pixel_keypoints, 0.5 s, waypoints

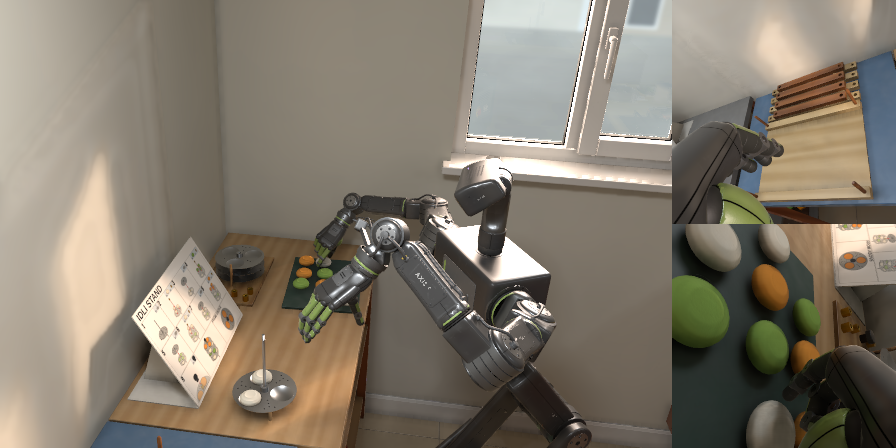R -39 124 2321, -32 76 57, -50 37 -78, 41, tips 15 9 124, 15 86 126, 7 44 74, -10 41 66, -22 39 59. L -7 201 1312, -3 89 45, 94 -12 30, 96, tips 15 12 123, 21 -106 124, 4 -106 125, -13 -107 122, -28 -104 102. Base. Camera 1194, 3 -89 -45

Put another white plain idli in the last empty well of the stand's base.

R499515501491549499484557503t500505500i500493500m500500500r500500499l500500500 L497572500523642500468657500 B500500500
